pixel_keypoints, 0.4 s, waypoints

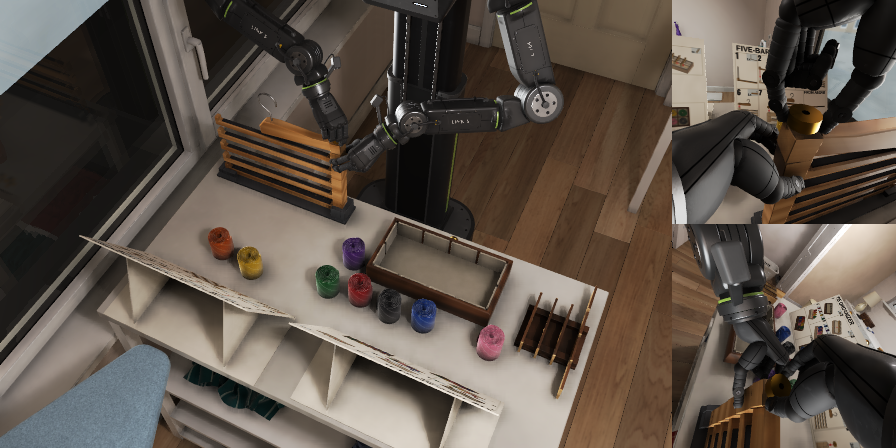R 2 -199 1654, 5 61 79, 54 64 -54, 11, tips 13 23 105, 13 57 105, 5 38 58, -8 35 53, -18 33 48. L 5 -156 1705, -66 13 74, 46 -72 53, 23, tips 13 -20 104, 19 -55 106, 6 -55 105, -9 -36 47, -18 -35 43. Base. Camera 1463, -4 -61 -79

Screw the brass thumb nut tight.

R497312500495363501504377499t495497499i504504500m500500499l500500500 L536385500504395498498407502t502482494i499511497m500507498r500501500l500500500 B500500500
